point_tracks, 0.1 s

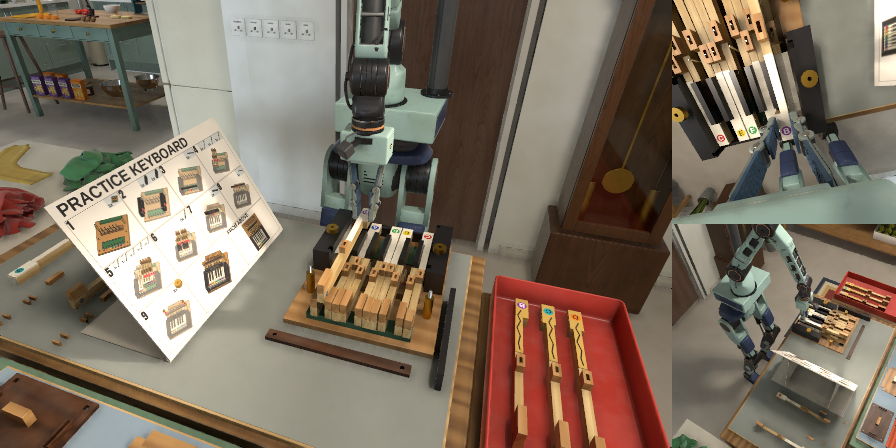R 62 -31 926, 0 85 53, -95 -17 27, 21. Base. Camera 579, 0 -84 -54
0: (365.6, 157.5, 0.863)
1: (372.7, 210.4, 0.921)
2: (354.4, 207.5, 0.932)
base: (0.000, 0.000, 0.000)

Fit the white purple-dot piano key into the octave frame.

0: (365.1, 158.4, 0.864)
1: (369.6, 210.8, 0.923)
2: (356.5, 208.7, 0.931)
